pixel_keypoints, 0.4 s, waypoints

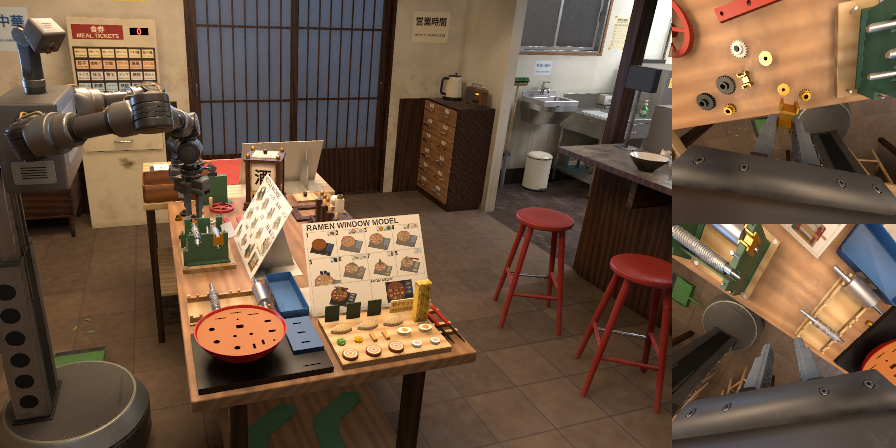R -463 -36 1778, -4 93 37, 92 17 -35, 30. L -633 -124 2245, -4 92 38, -8 38 -92, 22. Base. Camera 941, 4 -92 -38

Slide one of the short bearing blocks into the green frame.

R356429500 L349424429352469435352466426 B500500500
